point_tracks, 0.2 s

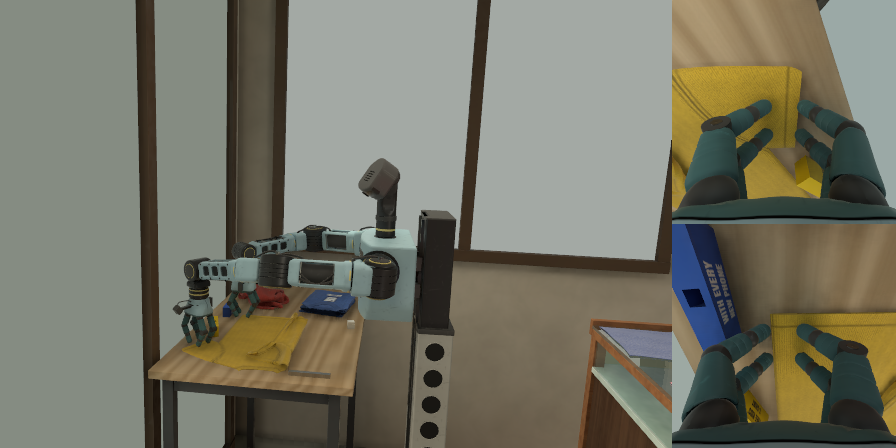R -332 316 1864, -4 99 16, 99 6 -9, 26, tips 19 -21 131, 19 21 131, -19 21 131, -19 -21 131. L -424 355 1603, -4 99 16, -81 -12 57, 26, tips 19 21 131, 19 -21 131, -19 -21 131, -19 21 131. Base. Camera 1450, 4 -99 -16
0: (243.0, 278.7, 1.845)
1: (236.4, 310.5, 1.866)
2: (248.9, 311.5, 1.862)
3: (0.019, -0.021, 0.131)
4: (0.019, 0.021, 0.131)
5: (-0.019, 0.021, 0.131)
6: (-0.019, -0.021, 0.131)
10: (197.9, 300.3, 1.584)
11: (193.0, 335.8, 1.616)
12: (202.8, 339.5, 1.589)
13: (0.019, 0.021, 0.131)
14: (0.019, -0.021, 0.131)
15: (-0.019, -0.021, 0.131)
16: (-0.019, 0.021, 0.131)
base: (0.000, 0.000, 0.000)

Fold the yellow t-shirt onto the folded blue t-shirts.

0: (242.9, 281.1, 1.846)
1: (236.3, 312.9, 1.867)
2: (248.9, 313.8, 1.863)
3: (0.019, -0.022, 0.131)
10: (197.9, 303.4, 1.584)
11: (193.1, 338.9, 1.616)
12: (202.9, 342.7, 1.590)
13: (0.019, 0.021, 0.132)
14: (0.019, -0.021, 0.132)
15: (-0.019, -0.021, 0.132)
